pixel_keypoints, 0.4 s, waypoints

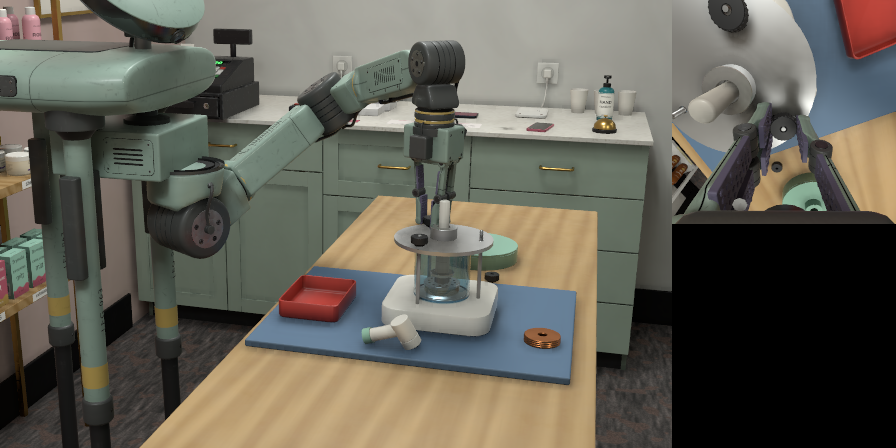R 155 -16 1482, -1 96 28, -78 -18 60, 23. Base. Camera 564, 0 -96 -28

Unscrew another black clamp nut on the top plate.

R596376500610485503576482497 B500500500
